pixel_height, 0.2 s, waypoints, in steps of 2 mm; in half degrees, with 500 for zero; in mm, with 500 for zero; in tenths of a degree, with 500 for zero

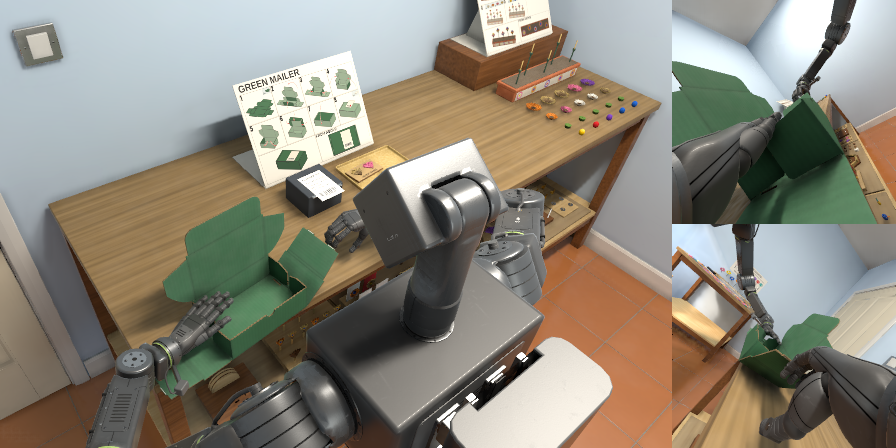R 64 901 908, -44 87 -24, -76 -50 -42, 54, tips 13 6 104, 18 73 105, 4 73 105, -11 73 102, -23 74 92. L -209 960 683, 41 78 47, -37 62 -70, 24, tips 46 -88 62, 22 -121 81, 4 -129 85, -15 -122 82, -34 -103 71. Base. Camera 1770, 4 67 74, 100 -5 0

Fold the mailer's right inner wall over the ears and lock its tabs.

R326251436498495502499t500501500i500500500m500500500r500500500l500500500 L218338399499500500503t504503502i500500500m500500500r500500499l499507507 B500500500
